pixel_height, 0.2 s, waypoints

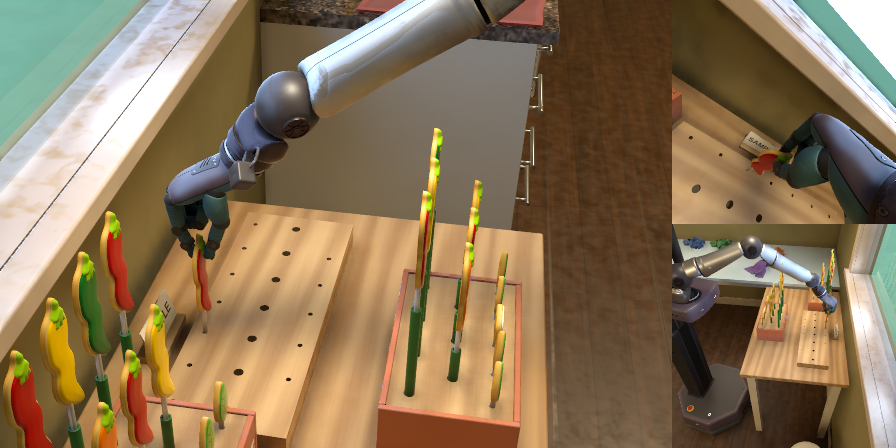R -160 694 974, 0 100 0, -98 0 19, 0, tips 15 36 124, 16 55 126, 7 43 68, -9 40 61, -21 40 55. Base. Camera 863, 1 56 83, 100 -2 0

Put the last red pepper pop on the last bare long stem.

R199238184499500501500t501507498i501493498m500501496r499501497l500501497 B500501500
